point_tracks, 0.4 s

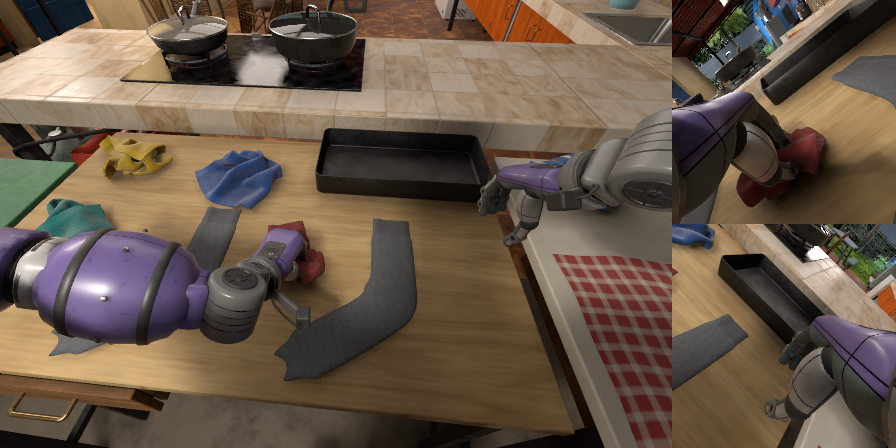R 260 -1 472, 0 66 75, -19 -74 65, 50, tips 15 15 124, 21 79 125, 4 80 125, -13 80 122. L -75 77 568, 6 38 92, -20 91 -37, 16, tips 15 -30 125, 21 -61 126, 4 -62 126, -13 -57 122. Base. Head 0 49. Camera 1306, 0 -66 -75
0: (535.8, 160.6, 0.381)
1: (510.0, 239.0, 0.449)
2: (486.2, 206.8, 0.494)
3: (0.015, 0.015, 0.124)
4: (0.021, 0.079, 0.125)
5: (0.004, 0.080, 0.125)
6: (-0.013, 0.080, 0.122)
10: (281.6, 242.9, 0.458)
11: (293.7, 272.1, 0.562)
12: (298.3, 254.1, 0.575)
13: (0.015, -0.030, 0.125)
14: (0.021, -0.061, 0.126)
15: (0.004, -0.062, 0.126)
16: (-0.013, -0.057, 0.122)
base: (0.000, 0.000, 0.000)
head: (0.001, 0.850)

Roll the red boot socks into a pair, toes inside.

0: (535.7, 160.7, 0.382)
1: (509.8, 239.0, 0.449)
2: (486.1, 206.8, 0.494)
3: (0.015, 0.014, 0.124)
6: (-0.013, 0.081, 0.122)
10: (283.6, 234.6, 0.460)
11: (293.2, 271.3, 0.556)
12: (297.7, 255.3, 0.572)
13: (0.015, -0.032, 0.124)
14: (0.021, -0.058, 0.125)
16: (-0.012, -0.055, 0.122)
head: (0.002, 0.849)
